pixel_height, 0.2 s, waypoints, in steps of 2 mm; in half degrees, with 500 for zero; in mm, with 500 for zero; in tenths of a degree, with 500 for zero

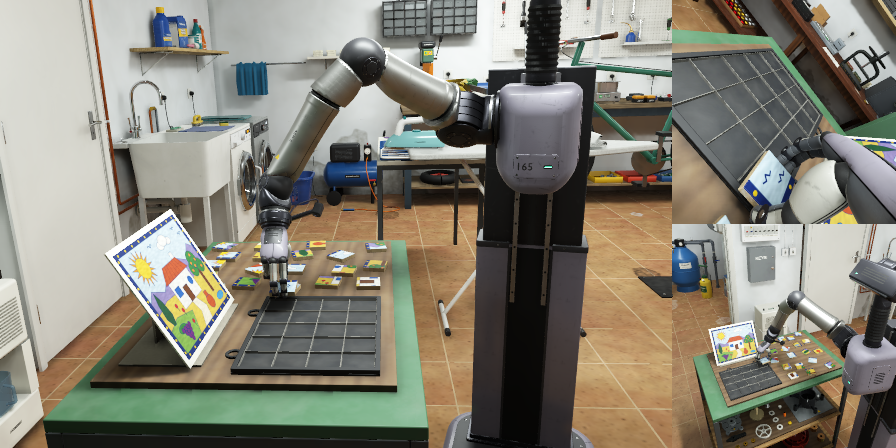R -119 411 1032, 2 100 9, -6 9 -99, 45, tips 12 8 105, 20 66 105, 5 67 105, -8 36 47. Base. Camera 1266, -1 27 96, 100 4 0

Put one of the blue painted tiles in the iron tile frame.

R278291423499502501485t501512499i499493499m500495499r500500500 B500500500
